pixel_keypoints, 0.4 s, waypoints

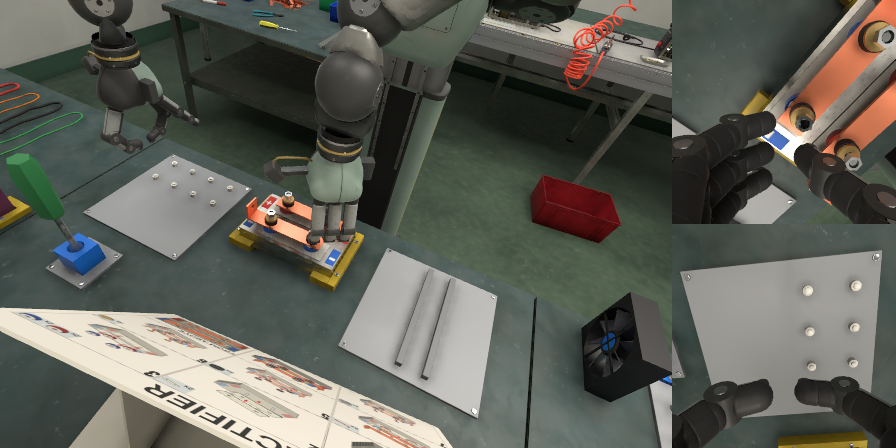R -344 -144 623, -13 69 71, 45 -60 66, 13, tips 0 -16 129, 23 102 129, 0 14 130, -23 101 130. L -17 2 557, -14 68 72, -17 -73 66, 13, tips 0 16 145, 23 -15 147, 0 -15 146, -23 -15 147. Base. Camera 517, 12 -69 -72

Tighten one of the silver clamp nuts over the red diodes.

R290283500304386504317376498t500501499i500500500m500500500r500501499 L500408514480490499499505521t500500500i500500500m500500500r500500500 B500500500
